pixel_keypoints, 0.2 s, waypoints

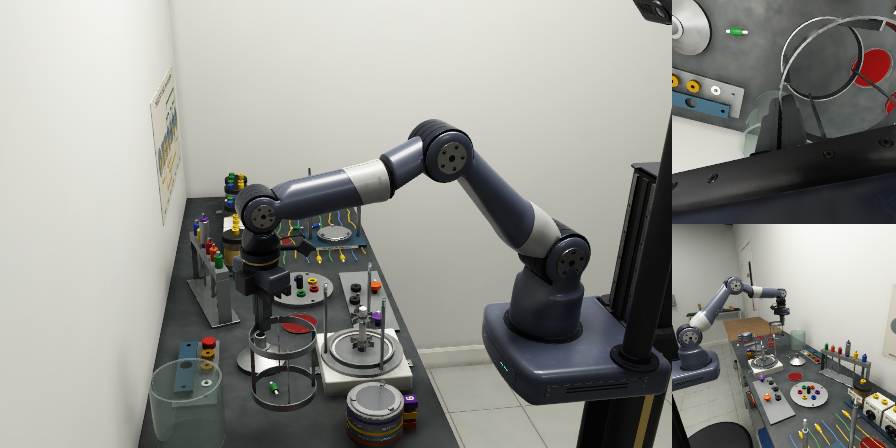R -132 179 1182, -1 92 40, 68 30 -67, 1. Base. Camera 1713, 0 -92 -39

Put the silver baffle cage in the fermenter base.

R439518516438604515443609518 B500500500
